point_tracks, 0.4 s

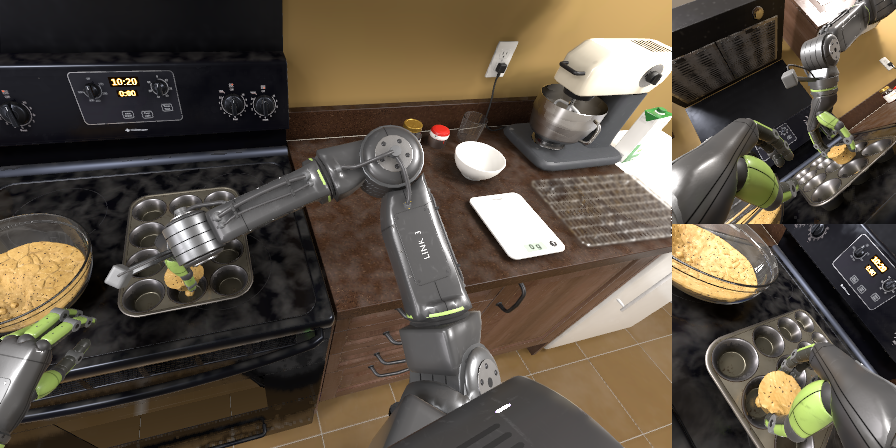R -291 95 668, -9 67 73, -64 -60 47, 46, tips 15 15 125, 24 77 125, 6 77 125, -10 41 64, -21 39 59. L -377 164 521, 8 -20 98, -16 96 21, 23, tips 15 -28 124, 23 -66 125, 6 -65 125, -10 -40 66, -21 -39 60. Camera 1570, 10 -68 -73
0: (165.7, 231.5, 0.580)
1: (190.0, 284.9, 0.652)
2: (174.7, 261.5, 0.684)
3: (0.015, 0.015, 0.125)
4: (0.024, 0.077, 0.125)
5: (0.006, 0.077, 0.125)
6: (-0.010, 0.041, 0.064)
7: (-0.021, 0.039, 0.059)
10: (-1.2, 386.4, 0.404)
11: (80.8, 346.3, 0.526)
12: (81.0, 320.5, 0.517)
13: (0.015, -0.028, 0.124)
14: (0.023, -0.066, 0.125)
15: (0.006, -0.065, 0.125)
16: (-0.010, -0.040, 0.066)
17: (-0.021, -0.039, 0.060)

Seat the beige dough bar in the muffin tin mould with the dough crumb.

0: (168.5, 239.3, 0.596)
1: (191.6, 290.2, 0.668)
2: (177.2, 267.9, 0.699)
3: (0.015, 0.017, 0.125)
4: (0.024, 0.076, 0.125)
5: (0.006, 0.076, 0.125)
10: (-1.3, 386.5, 0.404)
11: (80.6, 346.3, 0.525)
12: (80.8, 320.6, 0.517)
15: (0.006, -0.066, 0.125)
17: (-0.021, -0.039, 0.059)
